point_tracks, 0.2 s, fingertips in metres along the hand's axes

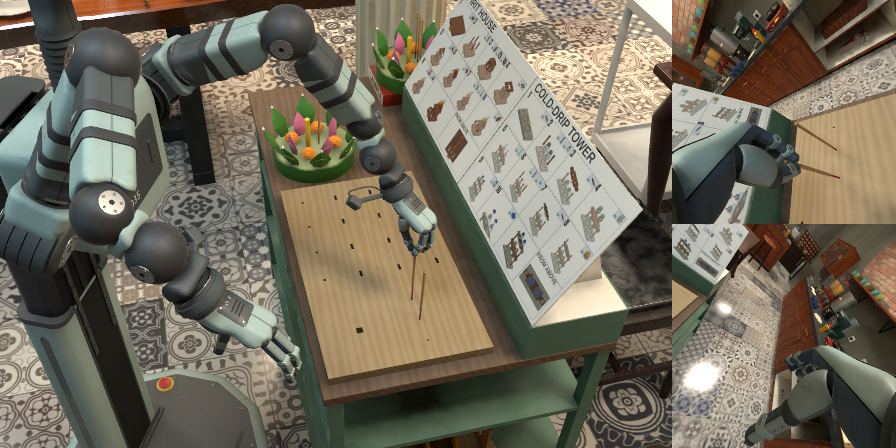R -101 167 961, 2 73 68, 97 15 -18, 81, tips 13 -10 103, 18 89 104, 3 90 105, -11 90 102. L 153 47 1475, 2 73 68, -81 -39 44, 0, tips 13 -33 104, 20 -44 105, 6 -44 105, -8 -34 54. Base. Camera 1214, -2 -73 -68
0: (246.0, 291.3, 0.879)
1: (217.7, 347.4, 0.970)
2: (293.4, 361.8, 0.952)
3 thumb: (0.013, -0.010, 0.103)
4 index: (0.018, 0.089, 0.104)
5 middle: (0.003, 0.090, 0.105)
6 ring: (-0.011, 0.090, 0.102)
10: (416.8, 201.1, 1.392)
11: (409.4, 245.2, 1.479)
12: (418.2, 249.4, 1.470)
13 thumb: (0.013, -0.033, 0.104)
14 index: (0.020, -0.044, 0.105)
15 middle: (0.006, -0.044, 0.105)
16 ring: (-0.008, -0.034, 0.054)
base: (0.000, 0.000, 0.000)

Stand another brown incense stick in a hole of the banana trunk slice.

0: (246.0, 291.3, 0.879)
1: (217.8, 347.5, 0.970)
2: (293.4, 361.9, 0.952)
10: (417.7, 193.1, 1.379)
11: (410.0, 238.1, 1.466)
12: (418.9, 242.2, 1.457)
13 thumb: (0.013, -0.034, 0.104)
14 index: (0.020, -0.042, 0.105)
15 middle: (0.006, -0.042, 0.105)
